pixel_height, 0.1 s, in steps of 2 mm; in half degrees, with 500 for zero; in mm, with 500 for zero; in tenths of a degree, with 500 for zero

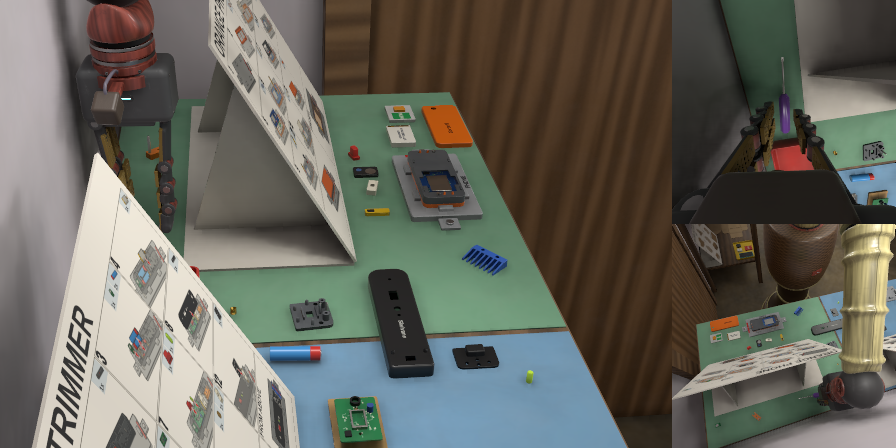R -196 560 903, 4 100 0, 100 -4 0, 28. Base. Camera 1418, 1 53 85, 100 -2 0

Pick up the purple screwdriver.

R145213429500500500500 B500500500
